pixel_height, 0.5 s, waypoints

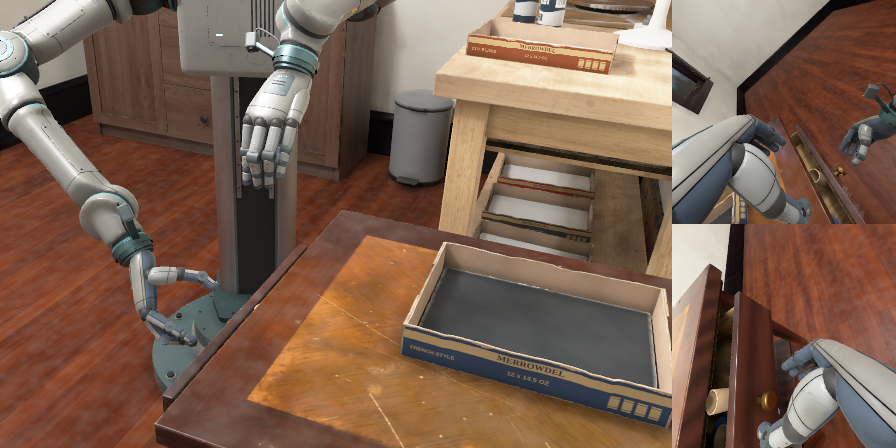R -187 592 815, 96 28 -10, -27 67 -69, 74, tips 15 3 122, 21 92 122, 4 93 123, -13 93 120, -28 93 103. L -84 352 841, 0 100 1, 36 -1 93, 75, tips 15 -2 122, 21 -92 122, 4 -93 123, -12 -93 119, -28 -93 103. Camera 658, 2 46 89, 100 -5 0

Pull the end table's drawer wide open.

R203319050503506493501t500500500i501500500m500500500l500500500 L266165305500500500499t500500500i500500500m500500500r500500500l500500500
